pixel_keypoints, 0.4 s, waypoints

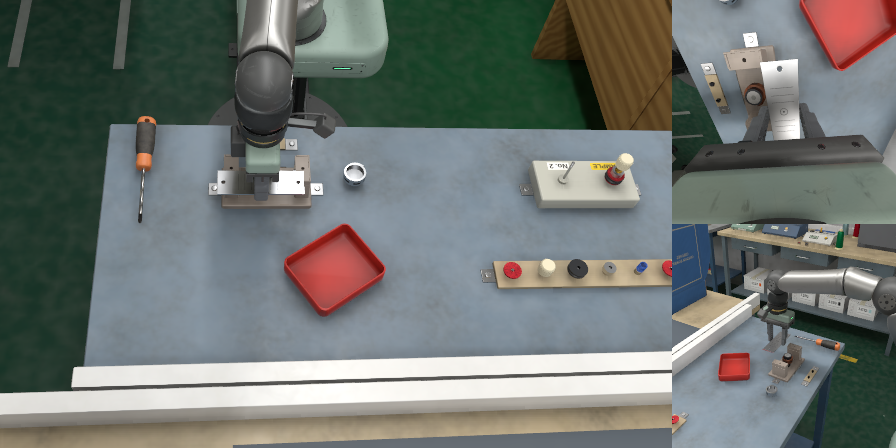R -116 -69 1162, -10 51 85, 7 86 -51, 43. Base. Camera 1067, 10 -52 -85

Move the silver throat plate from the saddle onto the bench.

R420432534419475528419518533 B500500500
